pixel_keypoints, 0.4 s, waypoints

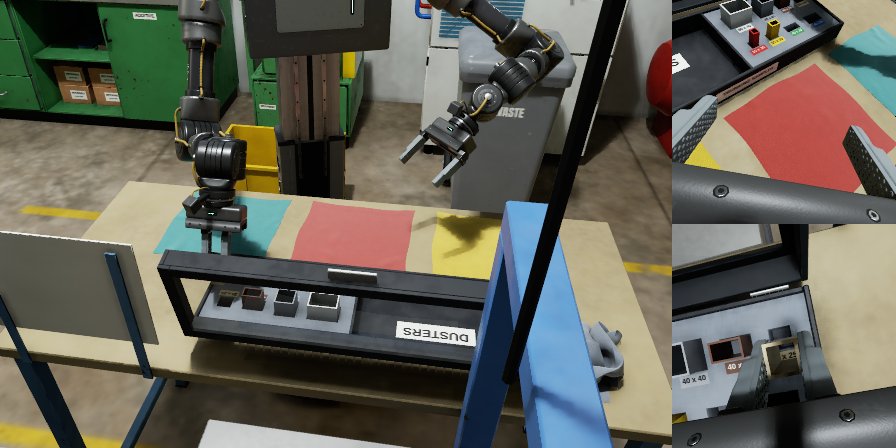R -241 79 1134, -7 98 21, -99 -9 12, 24. L 193 -125 1283, -70 71 0, -52 -51 68, 110. Base. Camera 884, 0 -80 -60

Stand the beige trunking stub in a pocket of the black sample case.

R386493506393581506375578505 L620360500 B500500500
